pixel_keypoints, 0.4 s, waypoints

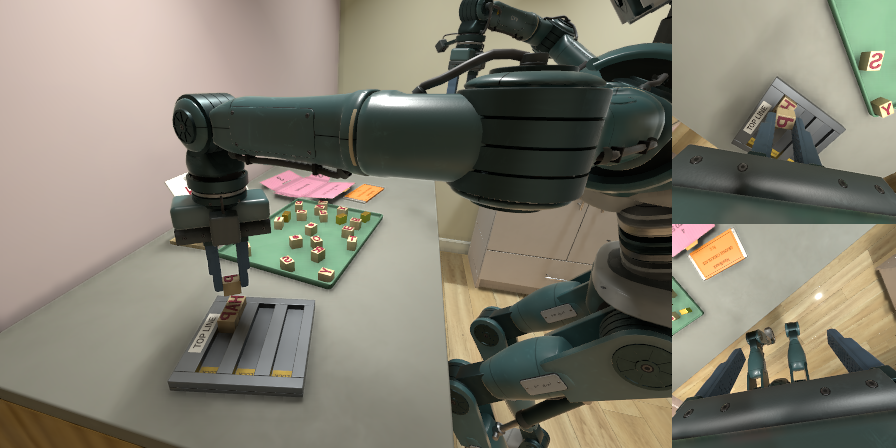R 333 -334 859, -3 90 43, 64 -31 70, 110. L -146 76 442, -4 90 43, 93 -13 34, 23. Base. Camera 338, 3 -90 -43

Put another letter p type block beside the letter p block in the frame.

R630240500 L369501397394628392370627425 B500500500
